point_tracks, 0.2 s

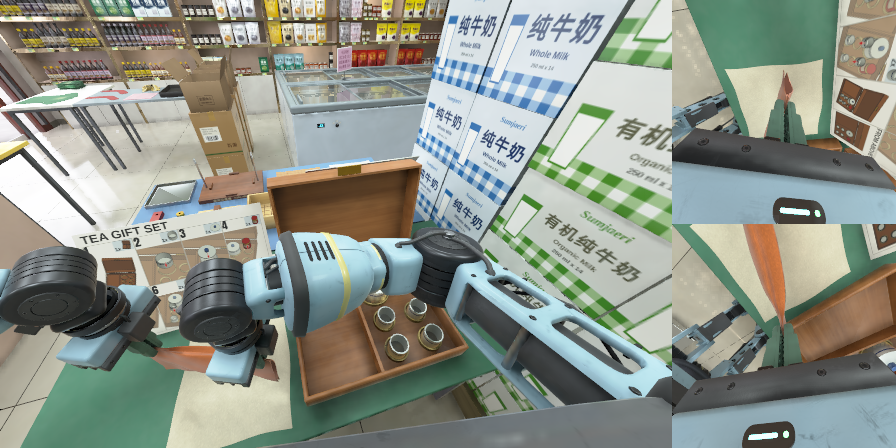R -137 239 398, -1 74 68, 8 -67 74, 3. L -340 227 411, 0 74 67, 8 -67 74, 3. Base. Head -6 42. Camera 631, 0 -74 -67
0: (239.0, 329.6, 0.317)
1: (255.7, 365.2, 0.389)
2: (260.1, 350.6, 0.406)
10: (104.6, 316.5, 0.330)
11: (154.2, 339.7, 0.420)
12: (145.4, 353.3, 0.403)
base: (0.000, 0.000, 0.000)
head: (-0.099, 0.740)

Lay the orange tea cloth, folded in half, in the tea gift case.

0: (245.3, 332.8, 0.315)
1: (260.3, 368.5, 0.386)
2: (266.7, 353.9, 0.403)
10: (128.8, 299.3, 0.352)
11: (172.0, 324.9, 0.441)
12: (162.4, 337.1, 0.424)
